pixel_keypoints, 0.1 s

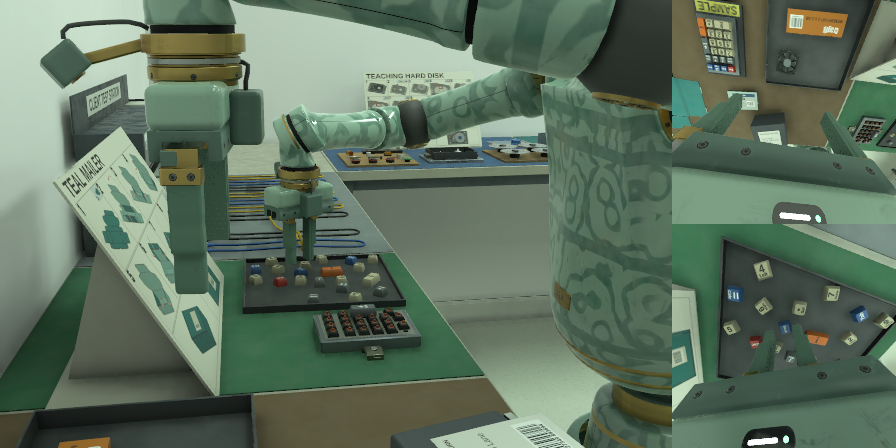R -62 52 1169, -1 96 28, 79 -16 59, 25. L -96 17 502, 0 96 27, -3 -27 96, 110. Base. Camera 408, 0 -96 -27

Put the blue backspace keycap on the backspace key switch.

R464451504 L360285500
